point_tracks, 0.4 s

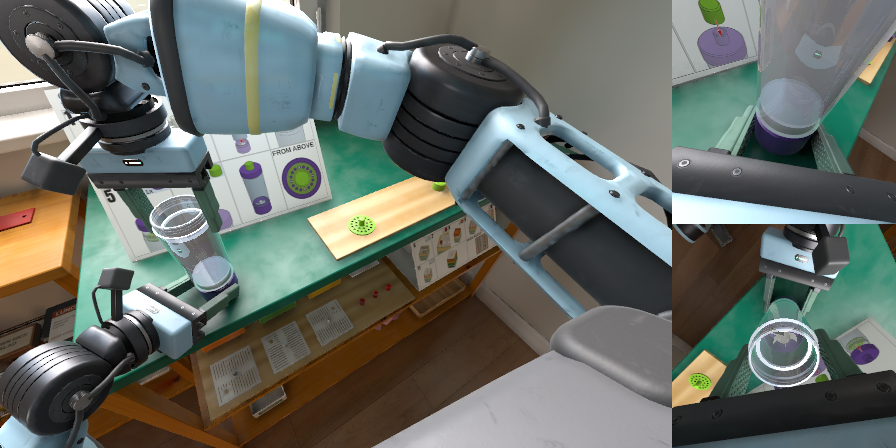R -203 -3 359, -1 71 71, -100 2 -3, 70. L -206 103 460, 40 -31 86, 90 31 -31, 61. Camera 1254, 0 -70 -71
0: (137.1, 137.2, 0.274)
1: (217.3, 220.4, 0.360)
2: (148.9, 221.5, 0.357)
10: (143.7, 328.5, 0.356)
11: (233.4, 292.4, 0.447)
12: (197.5, 274.2, 0.472)

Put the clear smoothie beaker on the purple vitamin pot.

0: (137.6, 139.3, 0.276)
1: (195.0, 239.0, 0.339)
2: (172.6, 207.2, 0.381)
10: (143.9, 328.1, 0.356)
11: (231.1, 291.0, 0.449)
12: (199.5, 275.1, 0.471)
